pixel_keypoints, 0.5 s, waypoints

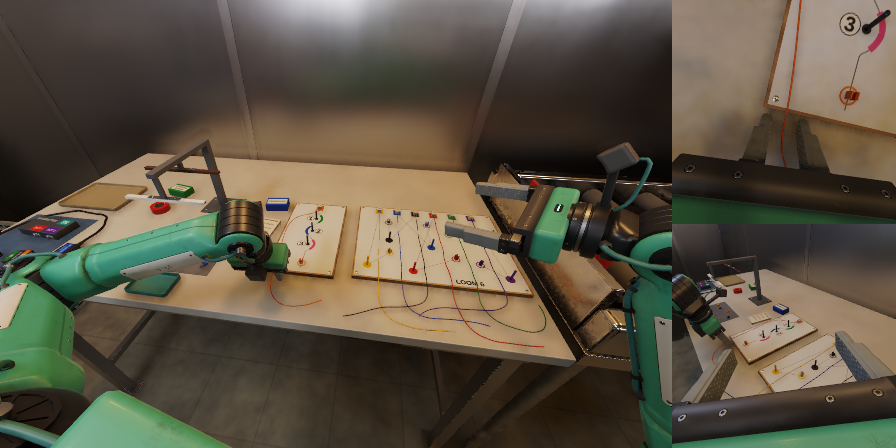R 215 -26 408, -70 -23 67, 66 -57 49, 110. L -151 118 595, 3 54 84, 100 5 -6, 28. Camera 473, 0 -79 -61

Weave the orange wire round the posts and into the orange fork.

R729501500614510500647444500 L420536491439572493430571490
